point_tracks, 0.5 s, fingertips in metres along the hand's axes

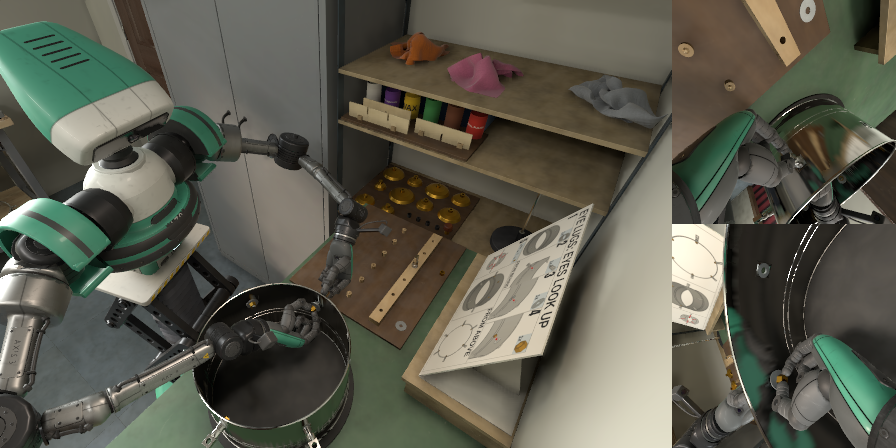R -52 194 853, 51 -58 64, 51 80 32, 2, tips 17 34 106, 18 57 108, 6 45 62, -10 43 56, -22 42 51. L -23 165 882, -52 58 -63, -19 -79 -58, 0, tips 15 -37 124, 17 -54 125, 7 -45 65, -10 -42 58, -22 -41 52. Base. Camera 833, 0 -73 -68
0: (281.2, 347.5, 0.776)
1: (310.0, 303.1, 0.849)
2: (315.1, 310.1, 0.856)
3 thumb: (0.017, 0.034, 0.106)
4 index: (0.018, 0.057, 0.108)
5 middle: (0.006, 0.045, 0.062)
6 ring: (-0.010, 0.043, 0.056)
7 little: (-0.022, 0.042, 0.051)
10: (349.8, 259.3, 0.958)
11: (324.4, 288.7, 0.876)
12: (326.1, 294.4, 0.888)
13 thumb: (0.015, -0.037, 0.124)
14 index: (0.017, -0.054, 0.125)
15 middle: (0.007, -0.045, 0.065)
16 ring: (-0.010, -0.042, 0.058)
17 little: (-0.022, -0.041, 0.052)
base: (0.000, 0.000, 0.000)

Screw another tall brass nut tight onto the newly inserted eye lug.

0: (282.5, 346.7, 0.777)
1: (311.4, 302.8, 0.850)
2: (316.0, 309.1, 0.857)
3 thumb: (0.018, 0.039, 0.103)
4 index: (0.019, 0.051, 0.105)
5 middle: (0.007, 0.044, 0.063)
7 little: (-0.021, 0.041, 0.052)
10: (349.6, 259.2, 0.958)
11: (326.0, 289.5, 0.875)
12: (323.6, 293.0, 0.891)
13 thumb: (0.017, -0.045, 0.121)
14 index: (0.018, -0.046, 0.122)
15 middle: (0.007, -0.045, 0.064)
16 ring: (-0.010, -0.043, 0.057)
17 little: (-0.021, -0.041, 0.052)
